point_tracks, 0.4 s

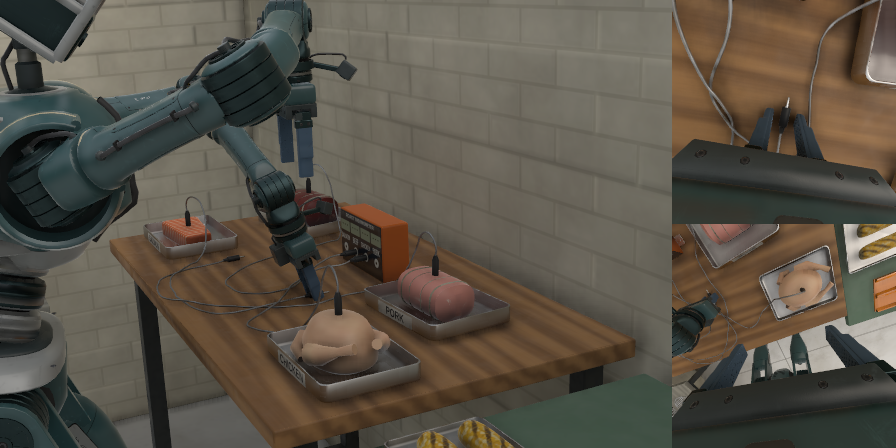R -60 -95 1425, 5 96 27, 27 24 -93, 110. L -42 124 1762, 33 88 35, 36 22 -90, 30. Base. Camera 1446, -5 -96 -26
0: (290.1, 80.9, 1.393)
1: (285.6, 153.1, 1.486)
2: (305.7, 168.6, 1.365)
10: (290.3, 233.3, 1.720)
11: (317.1, 293.2, 1.740)
12: (308.0, 285.5, 1.785)
base: (0.000, 0.000, 0.000)

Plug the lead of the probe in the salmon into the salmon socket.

0: (290.4, 81.4, 1.394)
1: (285.8, 153.5, 1.486)
2: (305.9, 169.0, 1.365)
10: (290.3, 234.9, 1.721)
11: (314.4, 292.4, 1.754)
12: (310.8, 289.3, 1.772)
